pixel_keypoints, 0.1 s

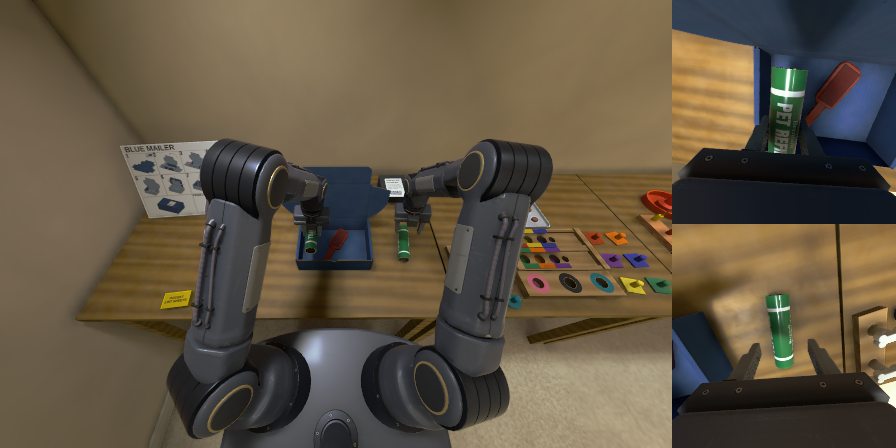R 264 22 820, 11 61 79, 98 6 -18, 67. L -84 31 791, -9 60 80, 100 5 7, 39. Base. Head 0 53. Camera 774, 0 -60 -80

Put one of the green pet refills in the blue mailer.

R576475500 L475481514483513511469513512 B500500500
